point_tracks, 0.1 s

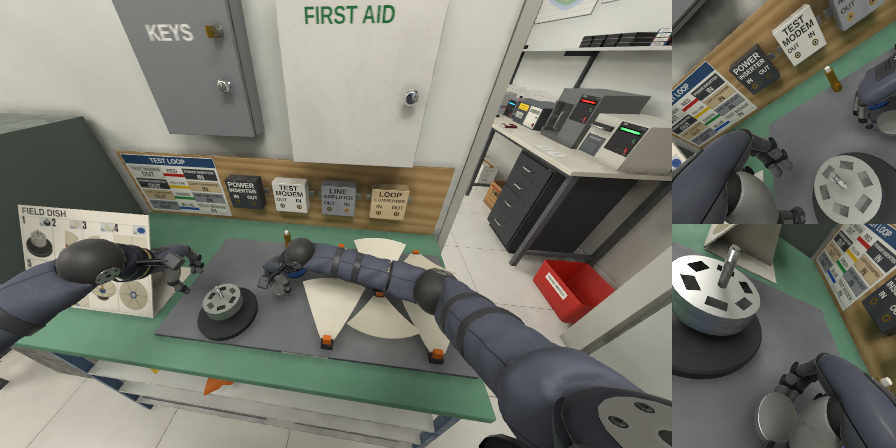R -176 192 696, 0 80 61, -79 -37 49, 46, tips 15 11 124, 24 72 125, 6 72 125, -10 40 60, -21 40 55. L -358 135 553, 2 75 66, 2 66 -75, 41, tips 15 -19 125, 24 -75 125, 6 -75 125, -10 -40 66, -22 -39 60. Base. Camera 1469, 0 -79 -61
0: (271.8, 257.7, 0.624)
1: (285.5, 290.4, 0.680)
2: (271.3, 279.6, 0.712)
3: (0.015, 0.011, 0.124)
4: (0.024, 0.072, 0.125)
5: (0.006, 0.072, 0.125)
6: (-0.010, 0.040, 0.060)
7: (-0.021, 0.040, 0.055)
10: (164.5, 244.4, 0.473)
11: (183.9, 288.7, 0.530)
12: (195.3, 267.8, 0.576)
13: (0.015, -0.019, 0.125)
14: (0.024, -0.075, 0.125)
15: (0.006, -0.075, 0.125)
16: (-0.010, -0.040, 0.066)
17: (-0.022, -0.039, 0.060)
base: (0.000, 0.000, 0.000)

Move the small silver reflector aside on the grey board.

0: (271.8, 256.0, 0.620)
1: (283.8, 287.7, 0.680)
2: (272.9, 279.2, 0.705)
3: (0.016, 0.032, 0.122)
4: (0.023, 0.061, 0.123)
5: (0.005, 0.061, 0.122)
6: (-0.010, 0.041, 0.058)
7: (-0.021, 0.040, 0.053)
10: (164.5, 244.4, 0.473)
11: (183.9, 288.7, 0.530)
12: (195.4, 267.7, 0.576)
14: (0.024, -0.074, 0.125)
17: (-0.021, -0.039, 0.059)
